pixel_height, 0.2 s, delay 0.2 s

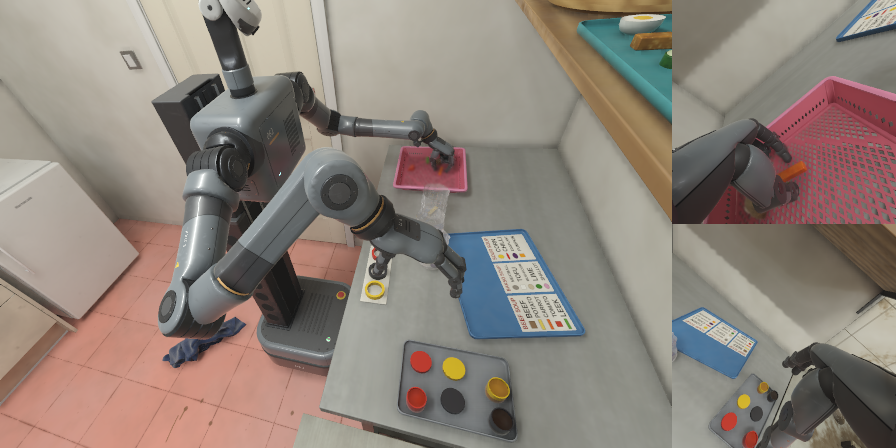R 78 415 305, 1 100 0, 98 -1 -17, 96, tips 17 -13 122, 29 106 123, 6 107 125, -18 107 121. L 347 758 1069, 0 100 0, -96 0 28, 15, tips 17 -25 123, 25 -68 125, 6 -44 75, -13 -41 66. Base. Camera 780, -9 69 72, 99 13 0

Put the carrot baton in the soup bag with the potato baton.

R413270364t500500500 L440167020500500500496t500496500i500503500m500500500r500500500
